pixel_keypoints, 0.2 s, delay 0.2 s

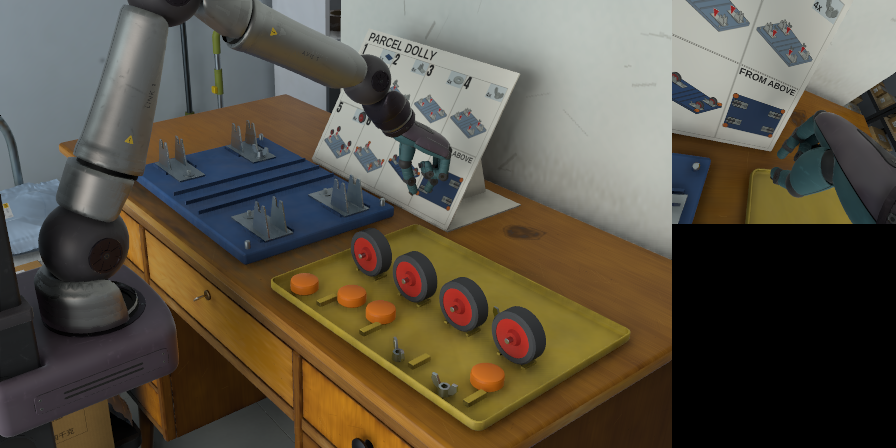R 147 -65 1414, -2 87 50, 96 -12 25, 4, tips 15 33 125, 16 61 126, 6 43 74, -10 40 66, -22 39 59. Base. Camera 661, 0 -90 -44

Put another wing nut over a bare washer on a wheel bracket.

R626382422614486423624483424t500500500i500500500m500500499r500500500l500500500 B500500500
